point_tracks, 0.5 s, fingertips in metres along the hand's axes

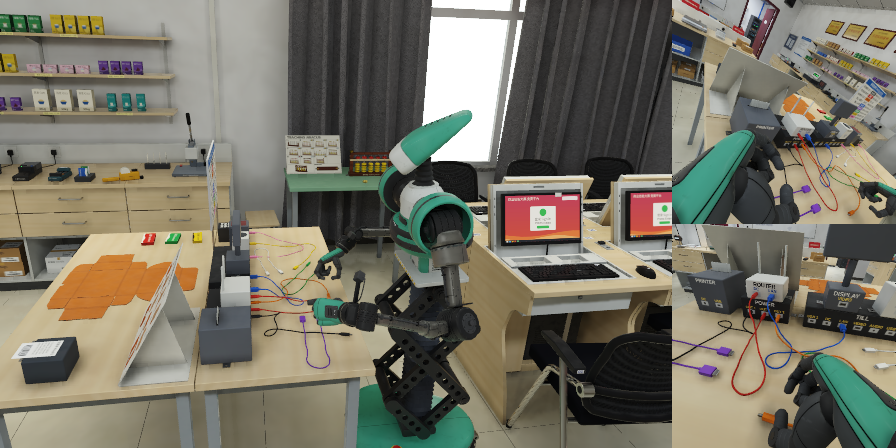R -30 224 1892, 1 98 -19, -100 -1 -7, 10, tips 17 29 106, 18 65 107, 7 43 74, -10 40 66, -21 39 59. L -28 232 1433, -1 6 100, 100 2 1, 10, tips 17 -29 106, 17 -65 108, 7 -44 74, -10 -40 66, -21 -39 59. Base. Camera 934, 3 -94 -35
0: (327.1, 249.9, 1.915)
1: (331.1, 280.4, 1.893)
2: (323.3, 280.4, 1.891)
3 thumb: (0.017, 0.029, 0.106)
4 index: (0.018, 0.065, 0.107)
5 middle: (0.007, 0.043, 0.074)
6 ring: (-0.010, 0.040, 0.066)
7 little: (-0.021, 0.039, 0.059)
10: (325.3, 306.0, 1.314)
11: (330.5, 301.4, 1.434)
12: (320.5, 301.2, 1.433)
13 thumb: (0.017, -0.029, 0.106)
14 index: (0.017, -0.065, 0.108)
15 middle: (0.007, -0.044, 0.074)
16 ring: (-0.010, -0.040, 0.066)
17 little: (-0.021, -0.039, 0.059)
base: (0.000, 0.000, 0.000)

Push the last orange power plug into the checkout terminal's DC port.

0: (327.3, 258.2, 1.915)
1: (331.8, 288.7, 1.894)
2: (324.0, 288.9, 1.891)
4 index: (0.017, 0.065, 0.107)
10: (325.3, 305.8, 1.314)
11: (330.6, 301.3, 1.434)
12: (320.4, 301.1, 1.434)
14 index: (0.017, -0.064, 0.108)
